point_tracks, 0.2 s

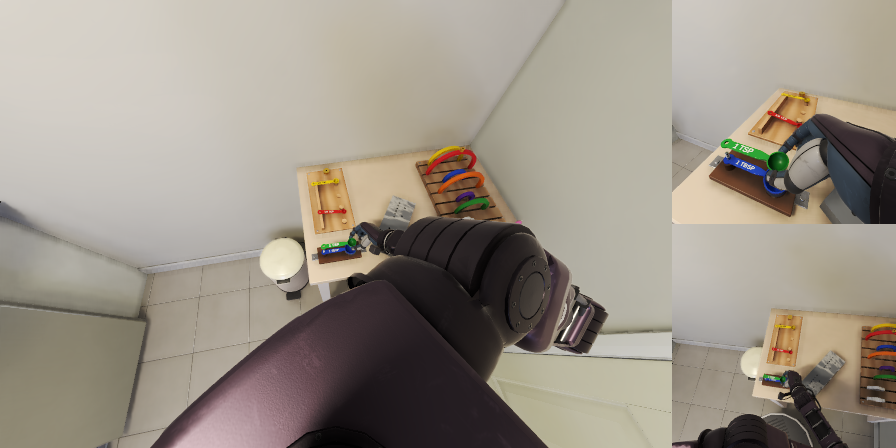R 52 54 688, -57 48 67, -17 -87 47, 13, tips 13 20 105, 13 56 106, 5 37 55, -8 33 50, -17 33 47. Base. Head -40 62. Camera 703, 0 -47 -88
0: (379.4, 222.0, 0.608)
1: (353.1, 245.7, 0.680)
2: (350.8, 235.9, 0.696)
3: (0.013, 0.020, 0.105)
4: (0.013, 0.056, 0.106)
5: (0.005, 0.037, 0.055)
6: (-0.008, 0.033, 0.050)
7: (-0.017, 0.033, 0.047)
base: (0.000, 0.000, 0.000)
head: (-0.704, 1.077)

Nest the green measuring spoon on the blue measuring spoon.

0: (378.4, 222.1, 0.617)
1: (352.0, 244.4, 0.690)
2: (350.4, 238.7, 0.699)
3: (0.014, 0.027, 0.103)
4: (0.014, 0.049, 0.104)
6: (-0.008, 0.033, 0.049)
